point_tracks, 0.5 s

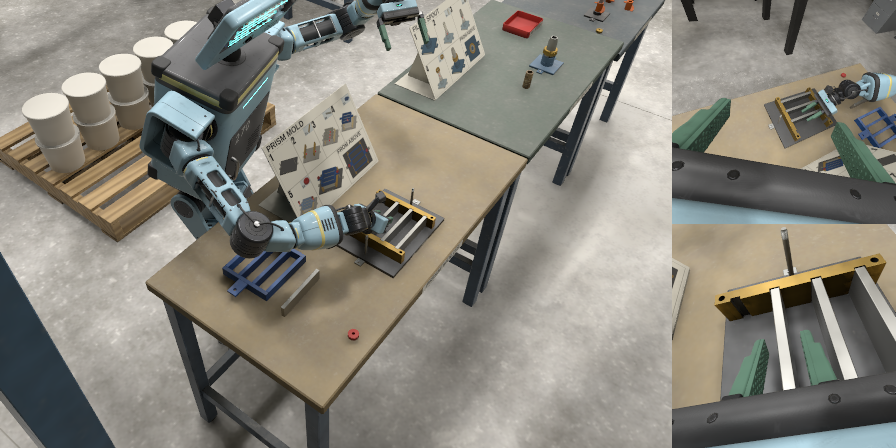R 148 -22 1921, 48 -6 88, 80 44 -41, 36. L 209 -535 1816, 26 96 -12, -94 23 -23, 110. Base. Camera 2278, 1 -69 -73
0: (365.6, 218.0, 1.816)
1: (375.0, 212.0, 1.932)
2: (389.9, 219.9, 1.909)
10: (394.7, 4.2, 1.830)
11: (385.6, 45.2, 1.801)
12: (426.1, 37.9, 1.831)
base: (0.000, 0.000, 0.000)

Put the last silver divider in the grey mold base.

0: (350.4, 217.3, 1.740)
1: (360.9, 211.0, 1.857)
2: (376.3, 219.1, 1.835)
10: (394.7, 4.1, 1.830)
11: (385.5, 45.1, 1.801)
12: (426.0, 37.7, 1.831)
